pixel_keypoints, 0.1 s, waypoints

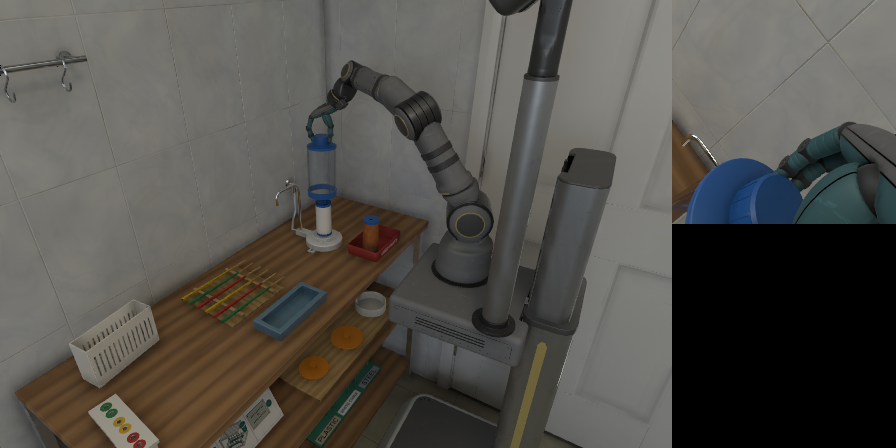R -48 -260 1343, 1 88 48, -92 -18 36, 41, tips 13 9 105, 19 62 105, 4 63 105. Base. Camera 783, -2 -88 -48

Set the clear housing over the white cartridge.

R483354530491410535478410522t502525495i499484496m500491497 B500500500
